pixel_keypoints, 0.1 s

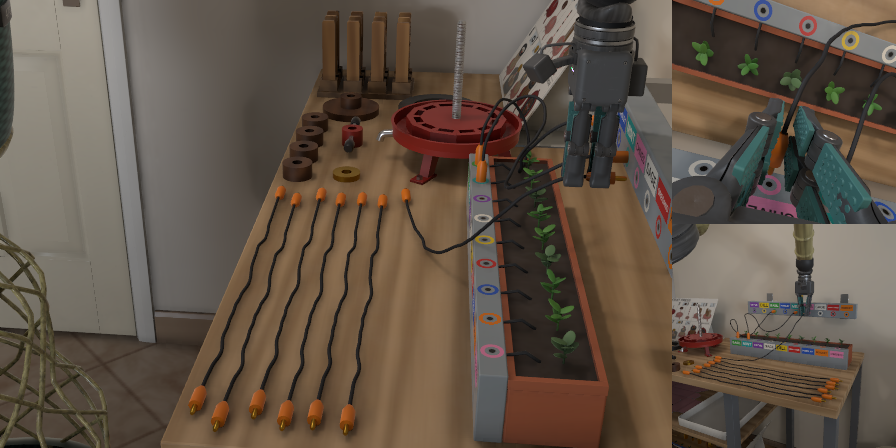R 291 -65 1073, 0 90 44, 11 -44 89, 13. Base. Camera 642, 0 -89 -45

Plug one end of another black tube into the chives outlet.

R765267501753421506752411496 B500500500
